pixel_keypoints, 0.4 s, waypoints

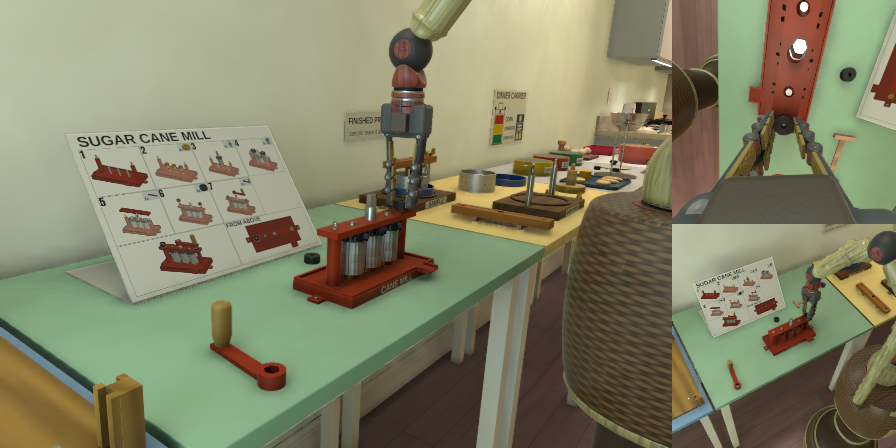R 132 -58 1076, -3 97 24, -89 -14 43, 31. Base. Camera 355, 3 -97 -25

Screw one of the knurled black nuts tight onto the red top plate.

R568366502567459494561453509 B500500500
